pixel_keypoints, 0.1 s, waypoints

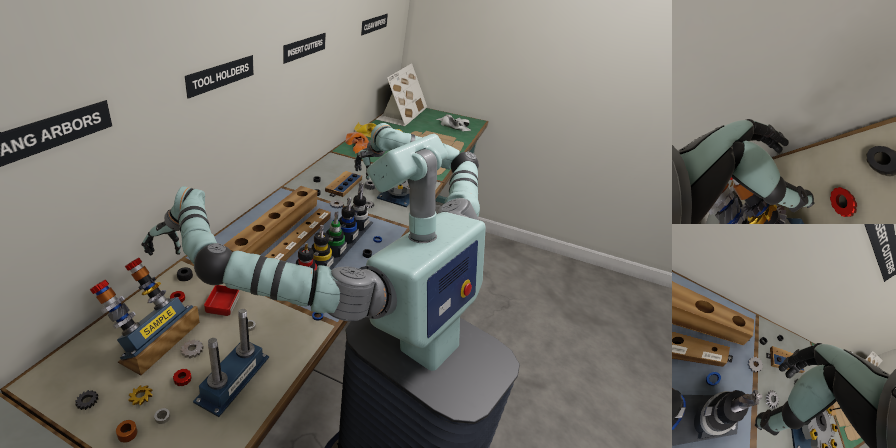R 99 -190 1701, -5 83 55, -43 -52 74, 58, tips 13 4 104, 20 74 106, 5 74 105. L -498 78 1343, -6 83 55, 100 3 5, 62, tips 13 -2 105, 20 -77 105, 6 -77 106. Base. Camera 1002, 6 -84 -55

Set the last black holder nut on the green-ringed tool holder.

R530377506531428508523417503t499500500i500500500m500500501 L324485504347537504315535504t500500500i500500500m500500500 B515444504
